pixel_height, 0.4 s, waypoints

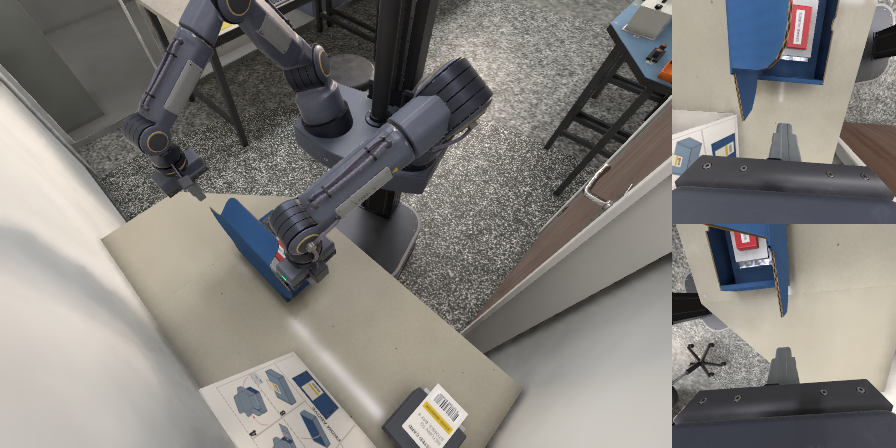R -372 666 512, 8 99 7, -71 11 -70, 0. L -69 660 277, 2 100 3, 71 -4 70, 0. Base. Camera 839, -2 85 53, 100 3 0

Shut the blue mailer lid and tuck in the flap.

R202202175503500497501 L295299175508500492500 B500500500
